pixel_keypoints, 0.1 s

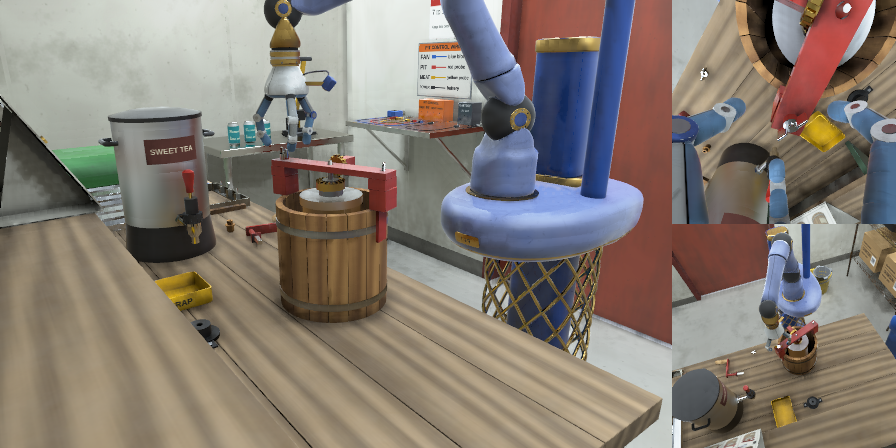R -99 -172 1061, 1 95 30, -69 22 -68, 85, tips 0 -50 147, 43 30 146, -46 17 145. Base. Camera 1266, -2 -95 -31

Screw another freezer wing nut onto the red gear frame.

R458270517474357516437359516t500499500i501496501m502507501 B500500500
